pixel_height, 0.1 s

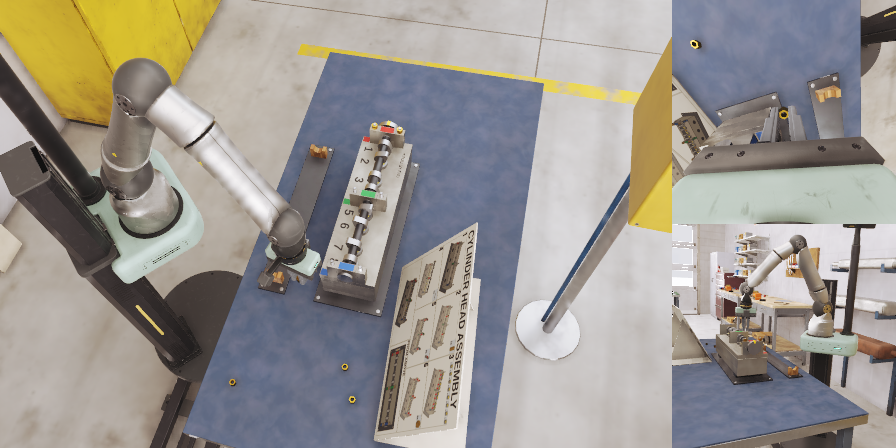R -173 1222 582, 0 100 -1, -88 0 48, 12. Base. Camera 1347, -6 86 51, 100 7 0

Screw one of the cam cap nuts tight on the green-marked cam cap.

R309255148500459500488 B500500500
